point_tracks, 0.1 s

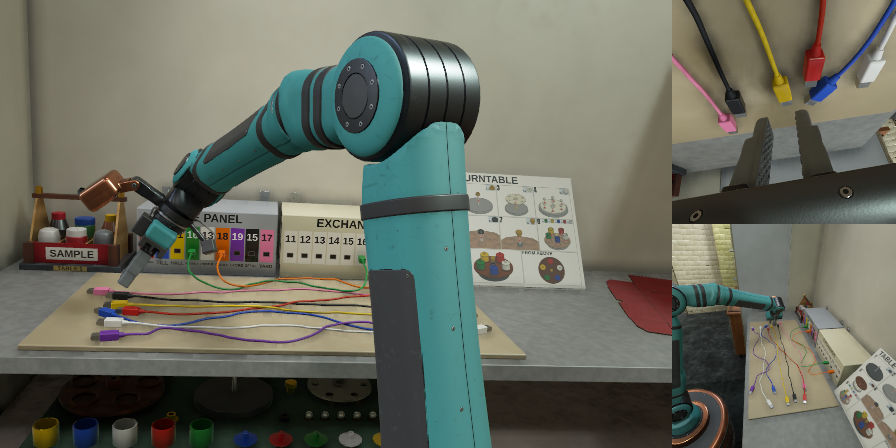R -374 96 1024, -61 79 3, 22 20 -95, 22. Camera 381, 6 -98 -19
0: (167.0, 223.3, 1.021)
1: (128.2, 273.0, 1.044)
2: (125.2, 279.7, 1.004)

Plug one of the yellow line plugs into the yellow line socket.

0: (166.3, 225.3, 1.021)
1: (127.5, 274.9, 1.044)
2: (124.5, 281.7, 1.004)
